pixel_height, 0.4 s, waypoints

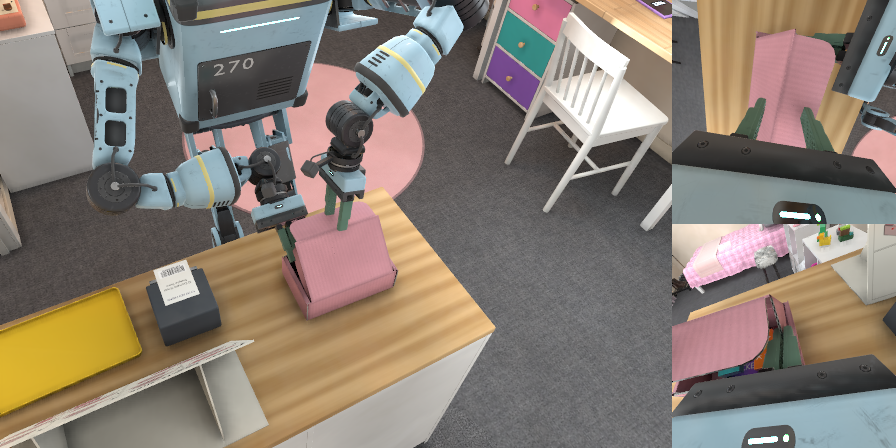R -23 935 691, 38 45 -81, -92 5 -40, 2. L 61 853 734, -5 96 -28, -42 24 88, 50. Base. Camera 1034, 5 77 64, 100 -7 0

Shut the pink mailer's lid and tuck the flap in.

R291251100500498502514 L334220165500499500500 B500500500
